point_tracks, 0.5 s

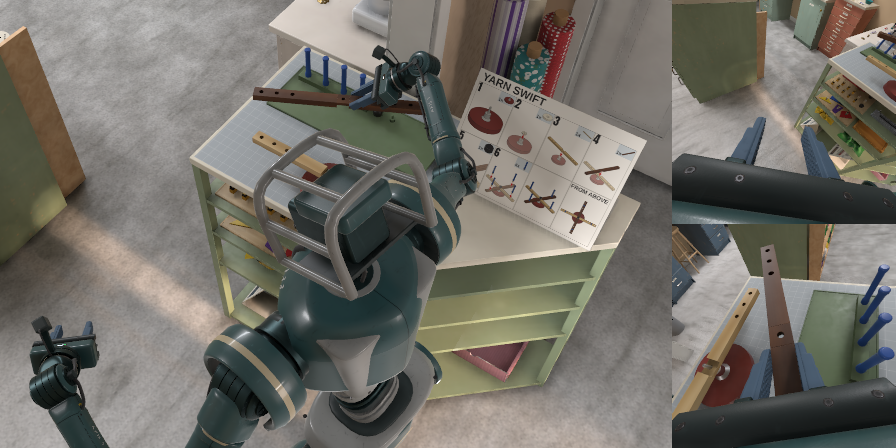R 50 -313 1995, -77 29 57, 12 -81 58, 29. L -510 207 1539, -14 -33 93, 99 -12 11, 46. Base. Camera 1598, 1 -58 -81
0: (393.3, 79.9, 1.927)
1: (353.8, 105.9, 1.981)
2: (355.9, 91.9, 2.010)
10: (61.8, 359.8, 1.427)
11: (90.4, 327.1, 1.543)
12: (55.5, 331.5, 1.536)
base: (0.000, 0.000, 0.000)

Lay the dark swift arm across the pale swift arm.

0: (385.7, 83.7, 1.919)
1: (349.1, 115.0, 1.963)
2: (347.2, 109.3, 1.974)
10: (61.9, 359.9, 1.428)
11: (90.5, 327.1, 1.543)
12: (55.5, 331.6, 1.536)
